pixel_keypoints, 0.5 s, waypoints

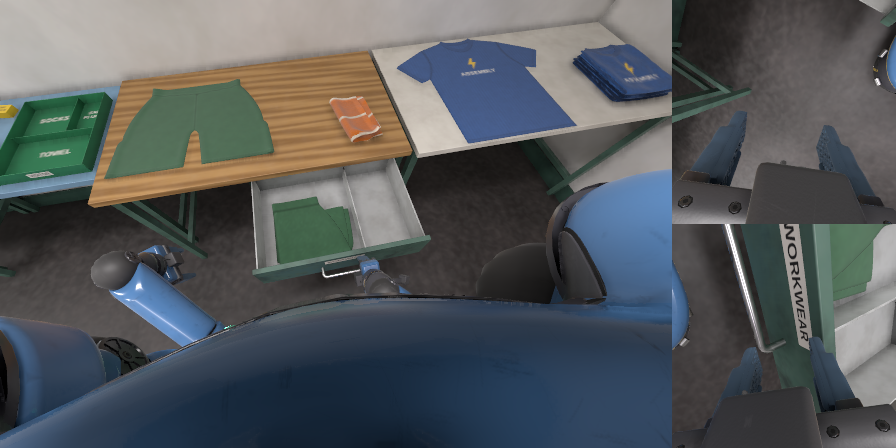R 90 141 785, -11 -11 99, -17 -98 -13, 48. L -442 117 688, -7 12 99, 48 87 -7, 70. Base. Camera 894, 0 -43 -90

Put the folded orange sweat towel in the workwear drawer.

R552549467542556470537520475 L319562500
